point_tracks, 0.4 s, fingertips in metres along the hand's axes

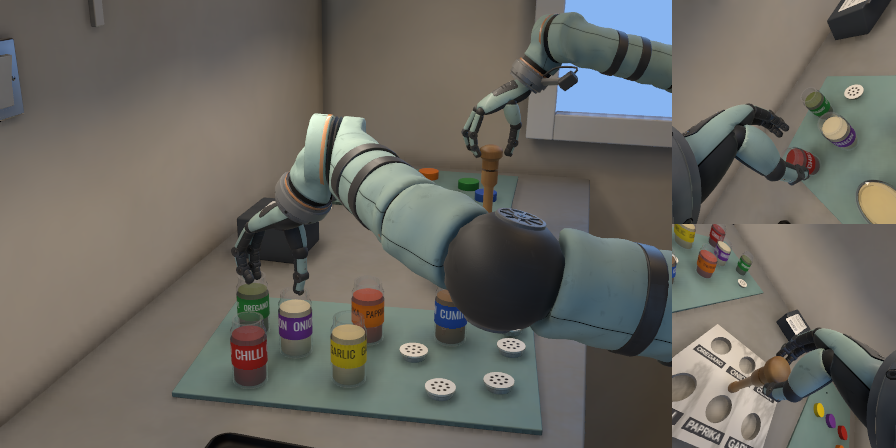R 256 -122 1287, 1 93 36, -100 0 4, 38, tips 13 14 104, 21 65 105, 5 65 106. L -74 67 955, 1 94 35, 84 18 -51, 55, tips 12 -5 104, 20 -73 106, 5 -73 105. Base. Camera 530, -1 -94 -35
0: (496.1, 75.1, 1.244)
1: (509.5, 148.5, 1.286)
2: (474.0, 148.7, 1.288)
3 thumb: (0.013, 0.014, 0.104)
4 index: (0.021, 0.065, 0.105)
5 middle: (0.005, 0.065, 0.106)
10: (270.7, 183.6, 0.913)
11: (299.5, 285.0, 0.936)
12: (249.6, 271.3, 0.974)
13 thumb: (0.012, -0.005, 0.104)
14 index: (0.020, -0.073, 0.106)
15 middle: (0.005, -0.073, 0.105)
base: (0.000, 0.000, 0.000)

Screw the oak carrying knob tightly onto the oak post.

0: (495.5, 75.3, 1.247)
1: (500.2, 145.5, 1.308)
2: (481.5, 152.3, 1.268)
3 thumb: (0.012, 0.014, 0.104)
4 index: (0.021, 0.064, 0.105)
5 middle: (0.005, 0.064, 0.106)
10: (270.2, 184.0, 0.913)
11: (299.0, 285.3, 0.936)
12: (249.3, 271.8, 0.974)
14 index: (0.020, -0.073, 0.105)
15 middle: (0.005, -0.074, 0.105)
